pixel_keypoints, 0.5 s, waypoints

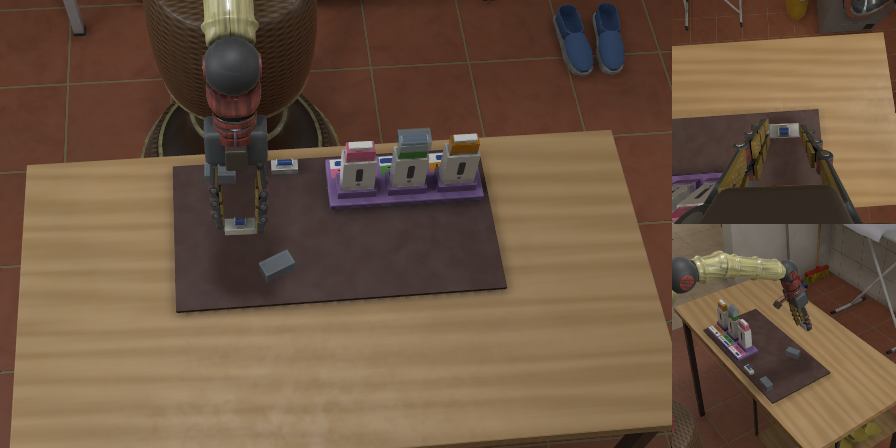R -151 -13 1625, -2 75 67, -100 4 -8, 48. Camera 2442, 4 -51 -86

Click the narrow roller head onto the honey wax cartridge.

R514318522529408521494411522
